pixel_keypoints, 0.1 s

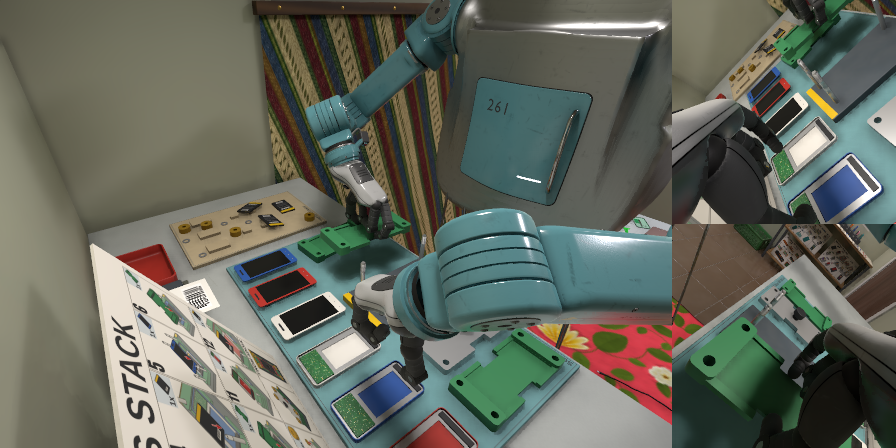R 58 17 672, 0 86 52, 57 42 -70, 27, tips 17 18 107, 16 77 108, 6 44 66. L 57 150 416, 0 86 52, 57 43 -70, 40, tips 15 -9 116, 15 -85 117, 6 -43 74. Base. Camera 443, 0 -86 -52

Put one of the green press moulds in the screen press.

R541394438531482437542494451t500510497i502488496m500500498 L555569500t500500500i500500500m500500500
